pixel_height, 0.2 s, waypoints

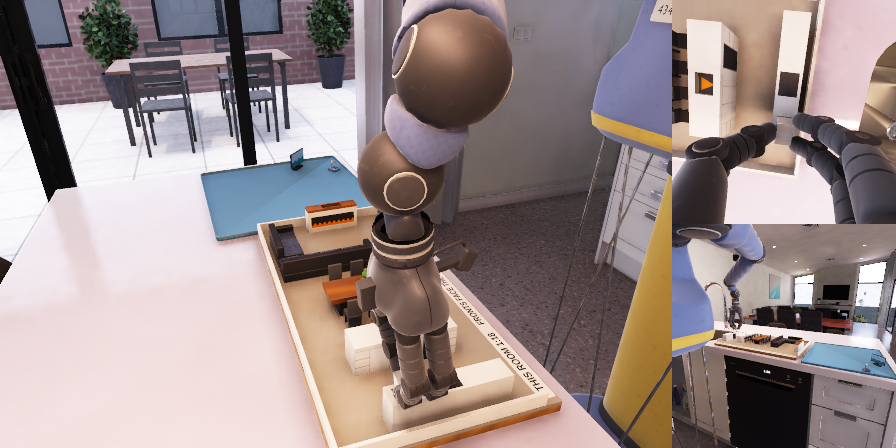R 70 413 431, 7 99 11, 34 8 -94, 15, tips 0 -19 177, 15 19 178, -15 17 178. Base. Camera 515, -1 45 89, 100 3 0

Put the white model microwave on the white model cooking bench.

R405370102500500501486t500508497i500494498m500494498 B500500500
